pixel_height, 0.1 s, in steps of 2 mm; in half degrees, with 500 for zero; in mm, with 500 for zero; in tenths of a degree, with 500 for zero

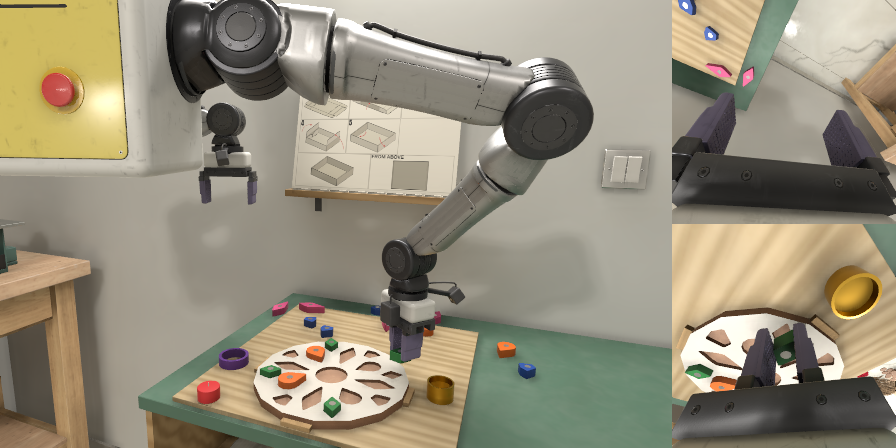R 131 368 761, 0 100 0, 48 0 -88, 22. L -243 124 1010, 0 100 0, -100 0 6, 94. Base. Camera 1290, 0 18 98, 100 -1 0

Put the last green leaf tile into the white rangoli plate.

R397355454500489500478 L228197583 B500500500
